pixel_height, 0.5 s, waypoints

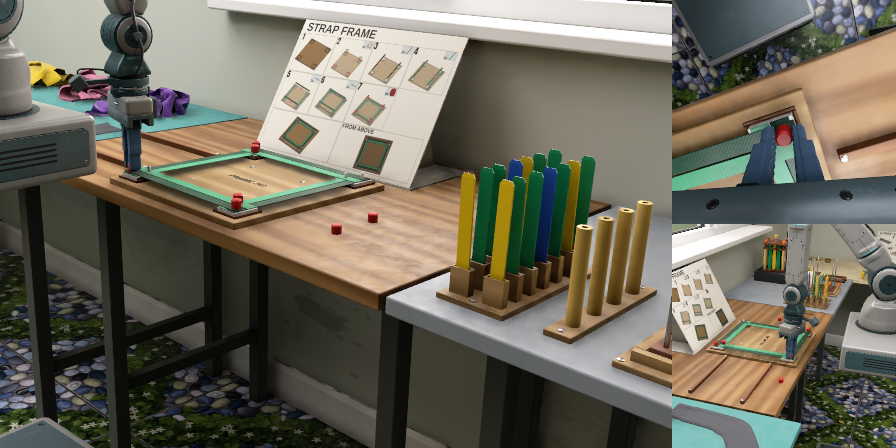R -351 380 1499, 0 100 0, -51 0 86, 15. Base. Camera 422, 1 31 95, 100 -3 0

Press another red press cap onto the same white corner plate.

R131155051500500500515 B500500500
